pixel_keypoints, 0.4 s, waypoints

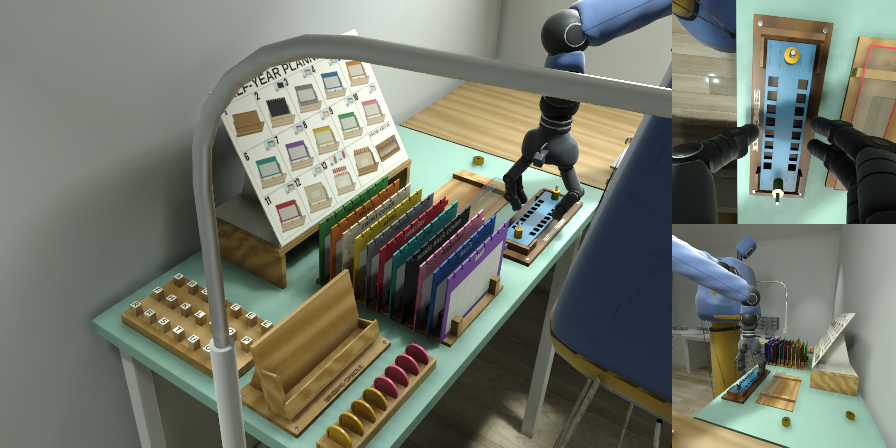R 421 -40 1495, -1 83 56, -81 -34 47, 60, tips 0 -42 176, 15 41 178, -15 41 178. Base. Camera 856, 0 -83 -56

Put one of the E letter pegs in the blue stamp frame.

R693362454695444468671442444t500514500i500485500m500485500 B500500500
